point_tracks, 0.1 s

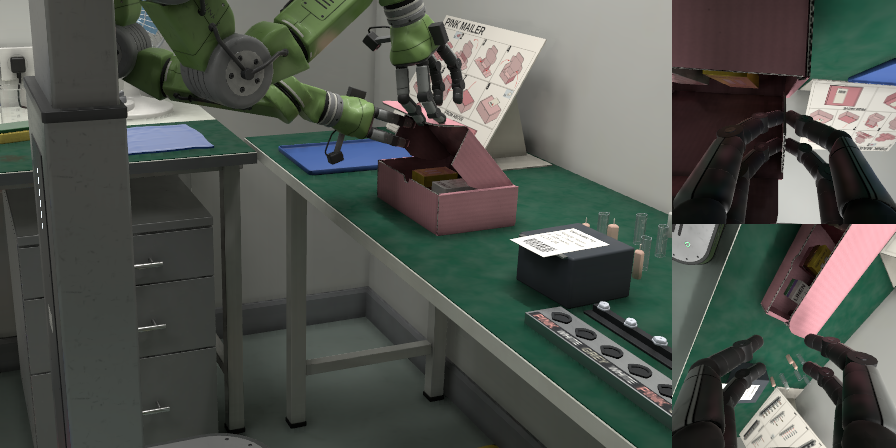R 161 -185 1501, 35 82 45, 50 -57 65, 45, tips 19 -30 146, 18 31 147, -18 30 147, -18 -31 147. L 125 -168 1747, 85 20 48, -43 -27 86, 0, tips 19 7 146, 18 -7 146, -18 -7 147, -18 6 146. Base. Camera 1281, 2 -95 -32
0: (413.1, 35.6, 1.447)
1: (428.4, 115.5, 1.479)
2: (446.2, 95.2, 1.522)
3: (0.019, -0.030, 0.146)
4: (0.018, 0.031, 0.147)
5: (-0.018, 0.030, 0.147)
6: (-0.018, -0.031, 0.147)
10: (347.9, 114.5, 1.689)
11: (400.8, 130.0, 1.755)
12: (406.2, 132.1, 1.738)
13: (0.019, 0.007, 0.146)
14: (0.018, -0.007, 0.146)
15: (-0.018, -0.007, 0.147)
16: (-0.018, 0.006, 0.146)
base: (0.000, 0.000, 0.000)

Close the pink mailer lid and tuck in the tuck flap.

0: (417.9, 29.2, 1.478)
1: (427.3, 107.9, 1.516)
2: (453.6, 88.4, 1.547)
3: (0.019, -0.031, 0.146)
10: (348.0, 114.8, 1.689)
11: (401.0, 130.3, 1.756)
12: (406.4, 132.4, 1.738)
13: (0.019, -0.002, 0.142)
14: (0.018, 0.004, 0.141)
15: (-0.018, 0.008, 0.139)
16: (-0.018, -0.007, 0.140)
